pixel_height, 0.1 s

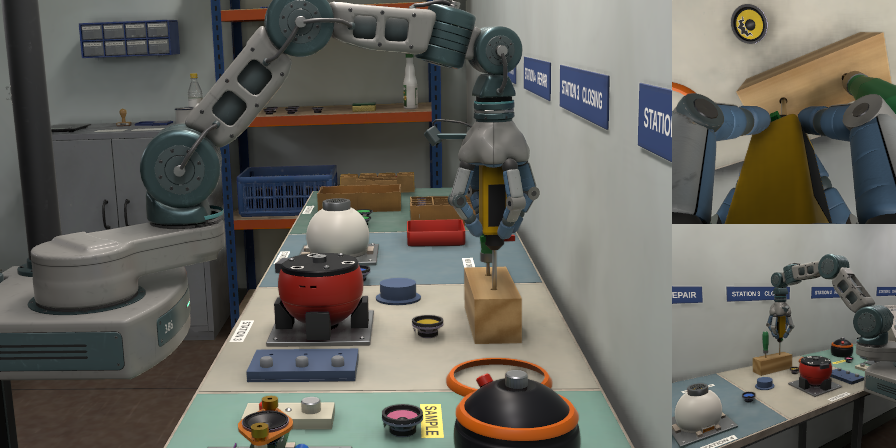R 230 295 1379, 0 100 0, 94 0 34, 38, tips 0 -29 156, 28 0 156, 0 29 156, -29 0 157. Base. Camera 467, -1 20 98, 100 4 0

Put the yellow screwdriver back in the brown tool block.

R493236152500499500485t500530484i458499471m501459473r543499472 B500500500
